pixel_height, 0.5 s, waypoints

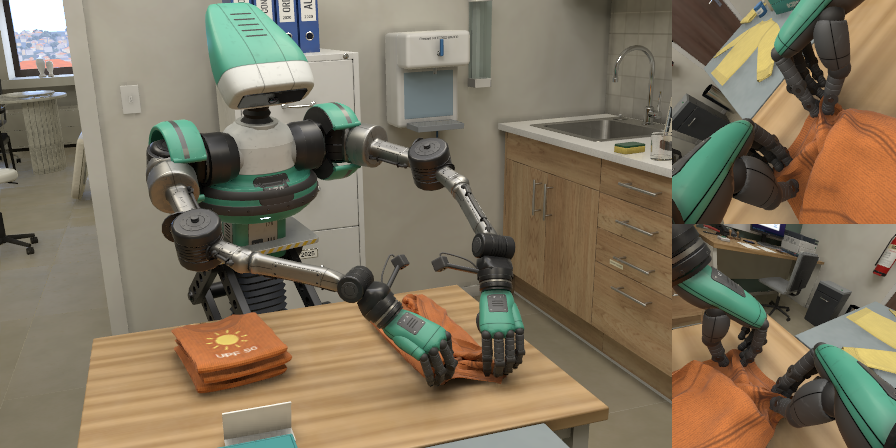R 166 607 1116, 35 92 18, 71 -13 -69, 0, tips 17 36 125, 22 51 126, 7 50 126, -13 47 122, -28 49 110. L 255 624 1152, 0 100 1, 9 -1 100, 16, tips 15 -29 125, 21 -58 126, 4 -61 126, -13 -60 122, -28 -62 109. Base. Camera 641, -1 28 96, 100 4 0

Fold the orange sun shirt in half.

R444369033500500500500t503537481i497480491m499489494r500500500l500500500 L488366013500500500490t500499499i500510500m500509499r500511500l500510500 B500500500
